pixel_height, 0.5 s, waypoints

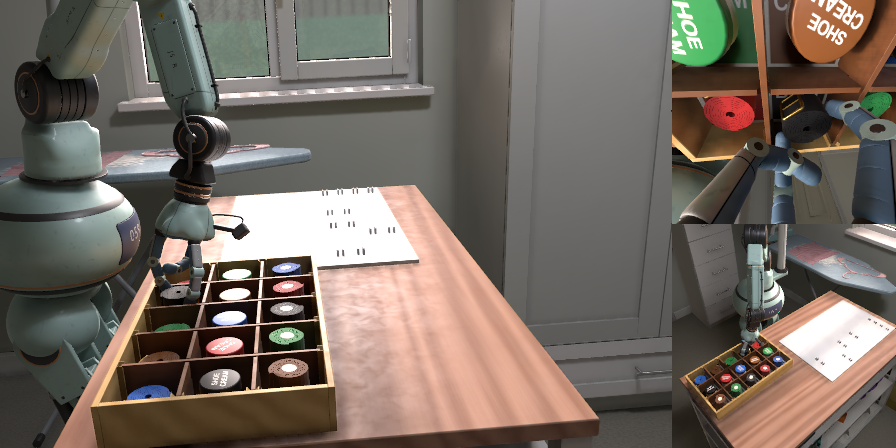R -287 415 1001, -26 96 -14, -37 -23 -90, 49, tips 0 28 103, 52 30 147, -8 3 146. Base. Camera 475, -1 30 95, 100 4 0

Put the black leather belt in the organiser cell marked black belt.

R175300037500500500498t500500499i499500500m502501500 B500500500
